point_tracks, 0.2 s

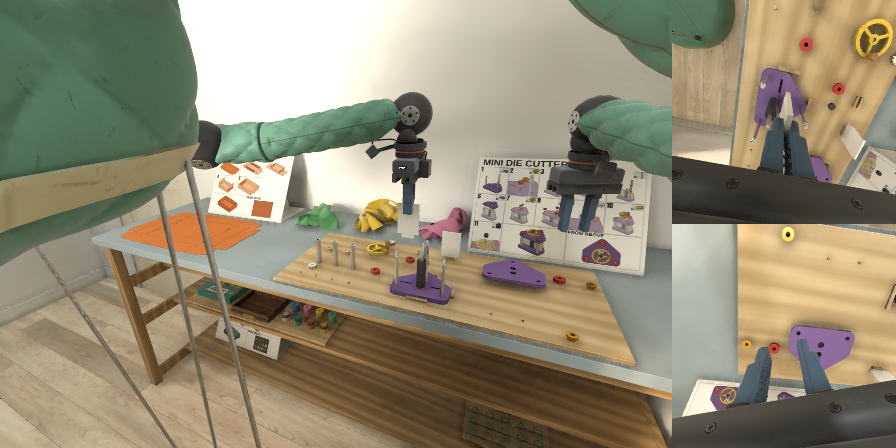R 494 3 665, 5 93 36, -99 0 13, 30. L 170 -37 748, 6 93 36, 45 -34 82, 4. Base. Camera 458, -5 -93 -36
0: (586.0, 167.0, 0.622)
1: (585.8, 224.5, 0.662)
2: (559.9, 224.6, 0.668)
10: (408.9, 155.6, 0.705)
11: (408.9, 205.8, 0.757)
12: (406.2, 208.9, 0.738)
base: (0.000, 0.000, 0.000)

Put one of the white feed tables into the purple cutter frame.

0: (585.9, 167.0, 0.622)
1: (585.8, 224.5, 0.662)
2: (559.9, 224.6, 0.668)
10: (407.7, 171.3, 0.711)
11: (407.5, 220.4, 0.762)
12: (405.2, 223.2, 0.745)
